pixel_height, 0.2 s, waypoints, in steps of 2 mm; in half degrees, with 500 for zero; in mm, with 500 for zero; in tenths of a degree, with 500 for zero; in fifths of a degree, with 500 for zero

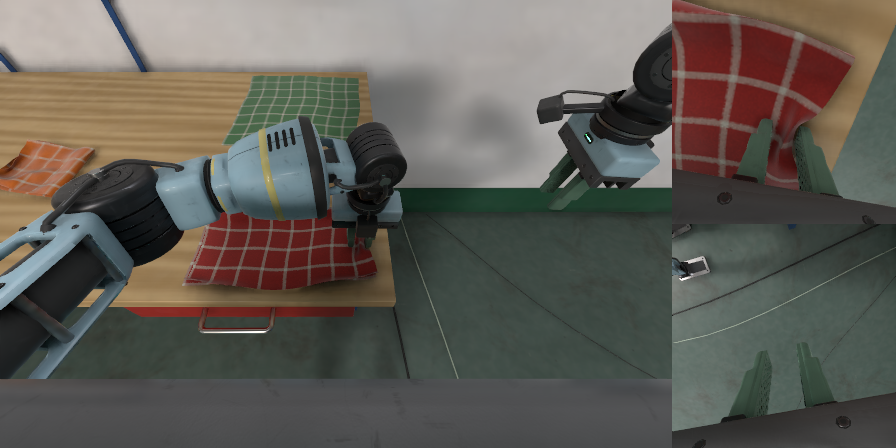R 349 335 293, 0 100 0, 9 0 100, 25. L 47 463 286, -3 100 -1, 100 3 0, 23. Base. Head 0 55. Camera 1276, 0 82 57, 100 0 0

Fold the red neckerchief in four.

R553193470 L357240406500500501490 B500500500
